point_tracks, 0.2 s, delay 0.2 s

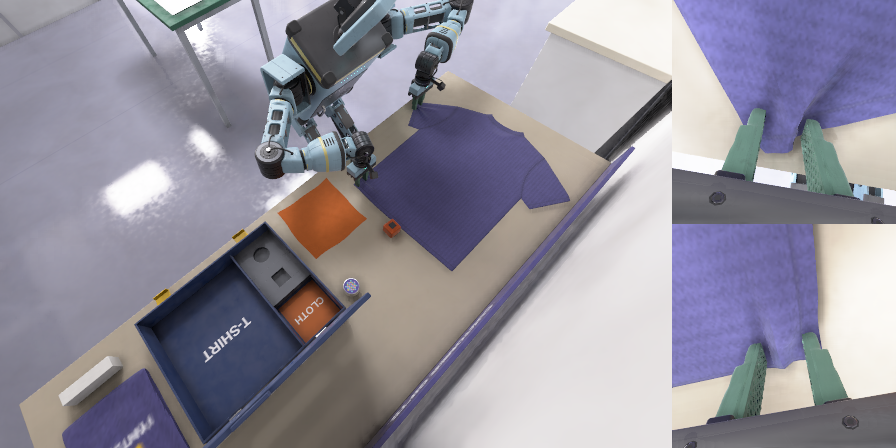R 101 -174 1240, 6 46 89, -74 62 -27, 31. L 370 -544 1405, 6 45 89, -73 62 -27, 31. Base. Camera 1850, -6 -45 -89
0: (360.5, 160.6, 1.133)
1: (364.8, 175.9, 1.247)
2: (355.7, 183.4, 1.233)
10: (421.4, 80.9, 1.298)
11: (412.6, 106.5, 1.398)
12: (420.0, 100.6, 1.412)
base: (0.000, 0.000, 0.000)

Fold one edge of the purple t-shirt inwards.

0: (361.5, 161.0, 1.137)
1: (364.5, 176.7, 1.250)
2: (357.1, 182.7, 1.239)
10: (421.1, 81.7, 1.300)
11: (413.0, 106.6, 1.402)
12: (419.1, 101.8, 1.413)
